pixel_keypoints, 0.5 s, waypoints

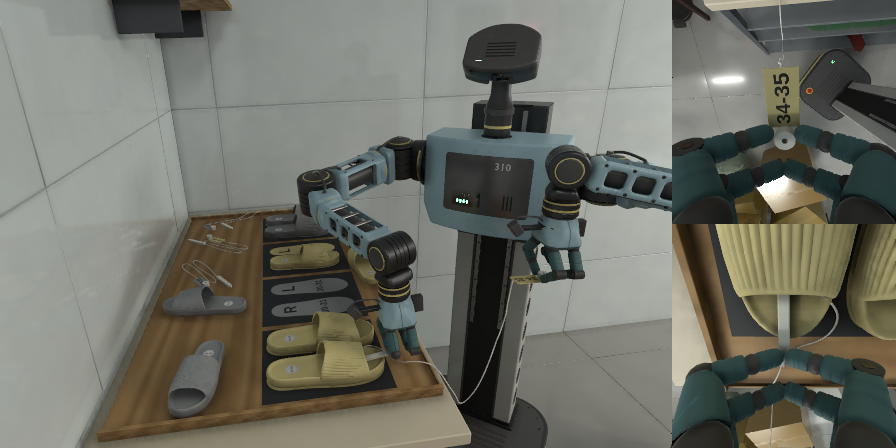R 124 255 878, 11 92 37, -16 -35 92, 0, tips 19 -8 109, 19 9 109, -19 6 109, -19 -6 109. L 399 109 836, 2 94 35, -8 -35 93, 17, tips 19 16 109, 19 -16 109, -19 -6 107, -19 6 108. Base. Camera 599, -3 -93 -37

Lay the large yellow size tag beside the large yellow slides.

R545622499546703501543697495t500502499i500496497m500498498r500502498 L720495500707581492713589508t500497498i500507496m500503497r500497498 B500500500
